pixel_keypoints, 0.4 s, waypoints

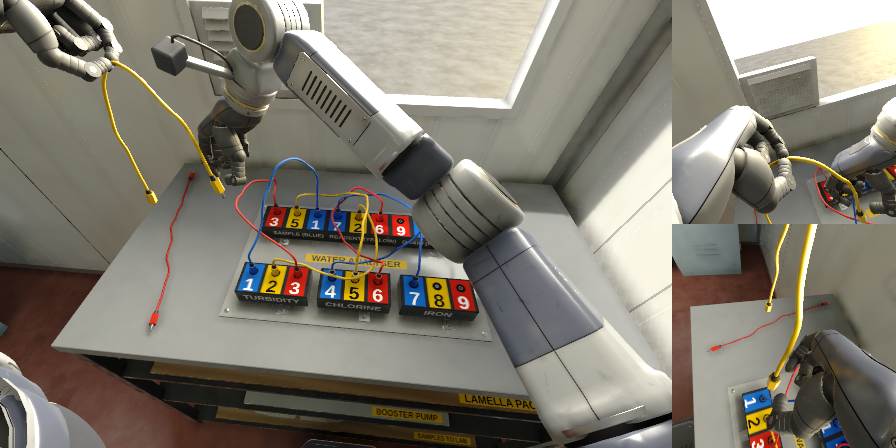R -179 -65 477, -7 91 42, -72 -33 61, 17, tips 16 24 106, 17 68 108, 6 43 74, -10 40 66, -22 39 59. L -279 -197 381, 48 43 76, -4 88 -47, 0, tips 17 -38 106, 19 -52 108, 6 -45 63, -10 -43 56, -22 -42 51. Base. Camera 1387, 0 -68 -73

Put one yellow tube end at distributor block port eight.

R374327490386452495377443488t501503500i501492500m500500500r499500501l501500501 L154126496278275499284260500t501493497i501506496m500500500r500500500l500500500 B500500500
